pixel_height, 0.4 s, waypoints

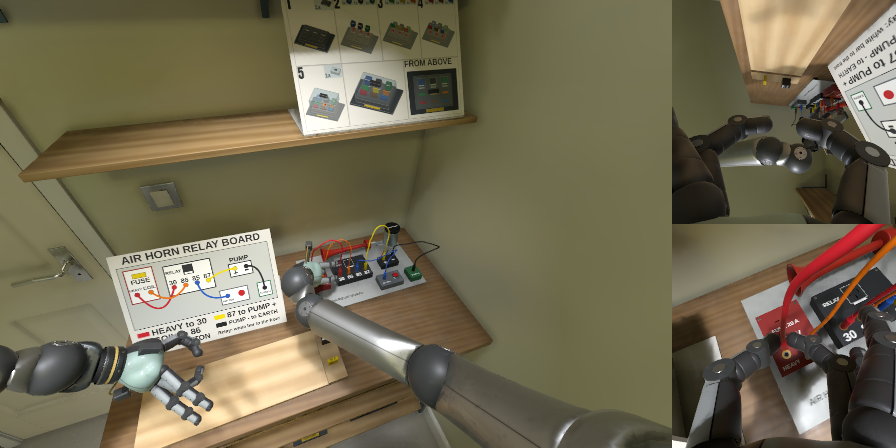R -78 686 586, 6 66 75, 100 -1 -7, 4, tips 0 -12 144, 23 78 145, 0 10 146, -23 78 145. L -285 604 260, 67 66 32, -43 0 90, 21, tips 0 21 129, 23 -103 129, 0 -18 130, -23 -102 129. Base. Camera 792, 0 64 77, 100 0 0

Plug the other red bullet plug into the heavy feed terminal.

R310269103500500500496t500518491m500471483r500500500 L202360188500500500501t500500500i500501501m500500500r500499500 B500500500
